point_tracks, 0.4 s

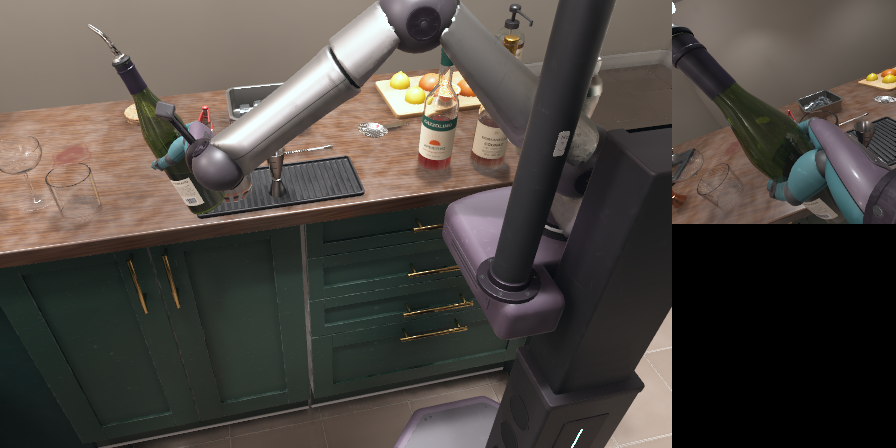R -306 -130 1008, -77 22 60, 30 -70 65, 49, tips 15 13 123, 20 76 124, 4 76 125, -12 83 121, -28 88 109. Camera 740, 0 -76 -65
0: (208.5, 130.5, 0.937)
1: (156.9, 163.4, 0.986)
2: (175.8, 140.3, 1.031)
3: (0.015, 0.013, 0.123)
4: (0.020, 0.076, 0.124)
5: (0.004, 0.076, 0.125)
6: (-0.012, 0.083, 0.121)
7: (-0.028, 0.088, 0.109)

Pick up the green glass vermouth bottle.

0: (256.4, 119.7, 0.908)
1: (224.3, 166.6, 0.984)
2: (235.1, 145.6, 1.015)
3: (0.018, 0.045, 0.117)
4: (0.020, 0.059, 0.122)
5: (0.004, 0.067, 0.122)
6: (-0.012, 0.078, 0.121)
7: (-0.027, 0.084, 0.110)
